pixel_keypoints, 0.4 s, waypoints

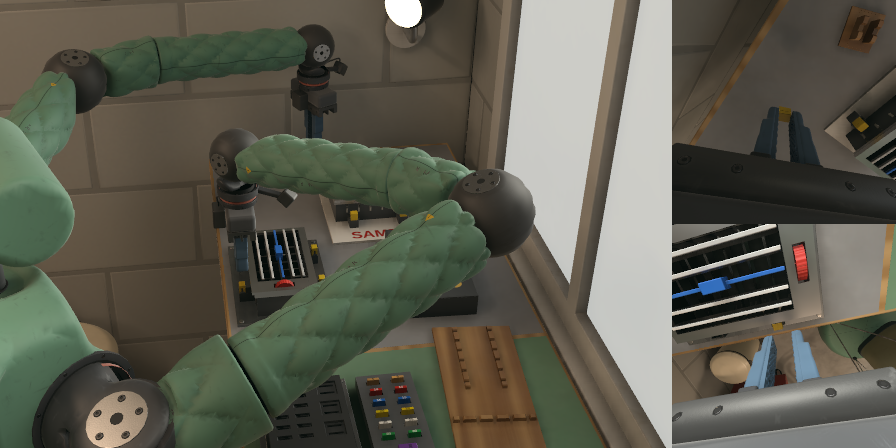R -165 62 1818, -1 84 54, 16 54 -83, 20. L -48 -190 2248, -1 84 54, 57 45 -69, 14. Base. Camera 1127, 1 -84 -54

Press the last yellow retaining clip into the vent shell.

R410447447410512468416570429 L462291458464373461461367457 B500500500
